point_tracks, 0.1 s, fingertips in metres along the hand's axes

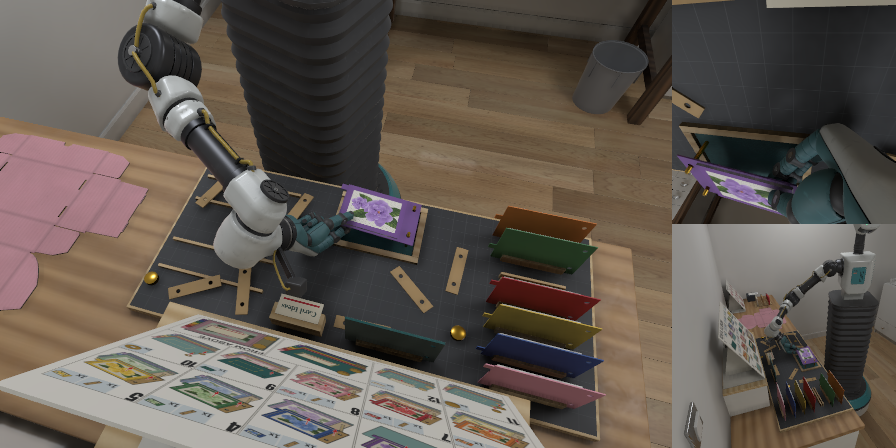R 19 -8 779, 80 -47 36, -10 49 86, 1, tips 16 38 124, 25 54 126, 6 55 125, -10 43 56, -22 42 51. Base. Camera 725, -3 -53 -85
0: (290.6, 250.8, 0.735)
1: (345.9, 215.6, 0.769)
2: (344.6, 221.3, 0.788)
3 thumb: (0.016, 0.038, 0.124)
4 index: (0.025, 0.054, 0.126)
5 middle: (0.006, 0.055, 0.125)
6 ring: (-0.010, 0.043, 0.056)
7 little: (-0.022, 0.042, 0.051)
base: (0.000, 0.000, 0.000)

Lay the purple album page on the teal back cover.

0: (291.4, 250.4, 0.733)
1: (346.8, 216.3, 0.771)
2: (345.1, 221.7, 0.788)
3 thumb: (0.016, 0.048, 0.121)
4 index: (0.023, 0.048, 0.125)
5 middle: (0.006, 0.051, 0.123)
7 little: (-0.021, 0.042, 0.050)
